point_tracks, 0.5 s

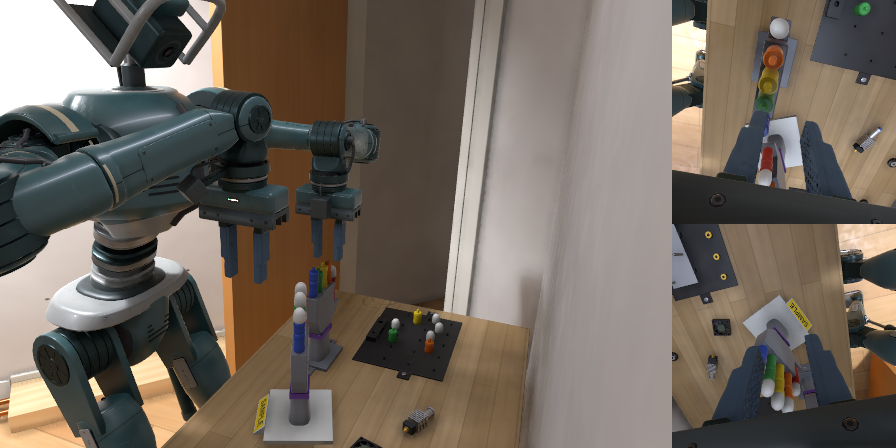R -124 63 722, -3 95 32, -93 -15 35, 35. L -15 52 971, -2 95 32, 93 13 -35, 30. Base. Camera 596, 3 -95 -32
0: (242.3, 184.3, 0.683)
1: (262.6, 272.8, 0.712)
2: (227.6, 265.7, 0.731)
10: (327.8, 187.9, 0.933)
11: (339.7, 253.0, 0.962)
12: (314.8, 248.9, 0.980)
base: (0.000, 0.000, 0.000)

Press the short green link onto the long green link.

0: (242.8, 184.3, 0.683)
1: (263.0, 272.7, 0.712)
2: (228.0, 265.6, 0.731)
10: (369.2, 215.7, 0.994)
11: (378.9, 276.2, 1.023)
12: (354.8, 271.8, 1.041)
